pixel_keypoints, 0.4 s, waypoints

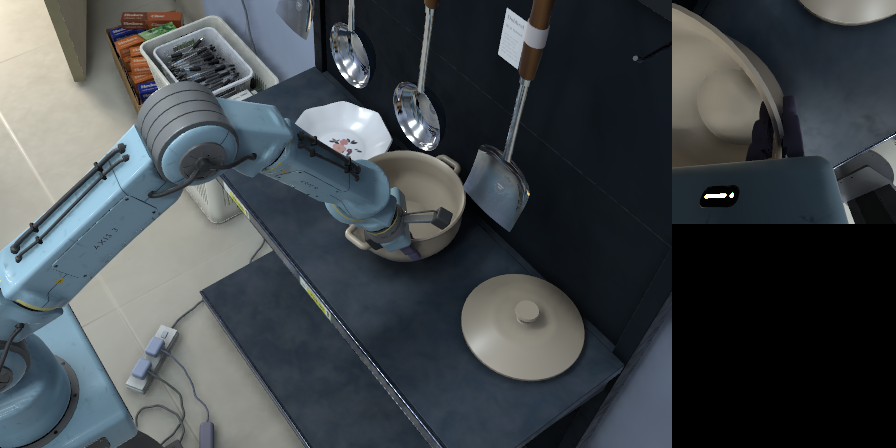R 130 46 1279, 51 49 70, 5 80 -59, 11. Camera 1114, -1 -61 -79

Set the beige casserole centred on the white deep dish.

R538474470572515473574531478
